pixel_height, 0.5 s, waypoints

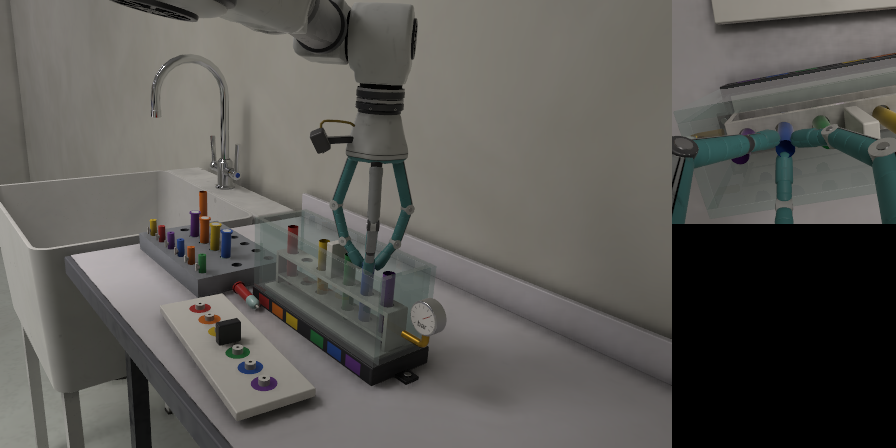R 59 279 710, 1 100 1, 4 -1 100, 12, tips 0 -11 199, 10 7 199, -11 7 199. Base. Camera 411, 2 30 95, 100 -5 0

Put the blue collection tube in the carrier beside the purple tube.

R368262133499500498488t500506498i492497497m510496496 B500500500
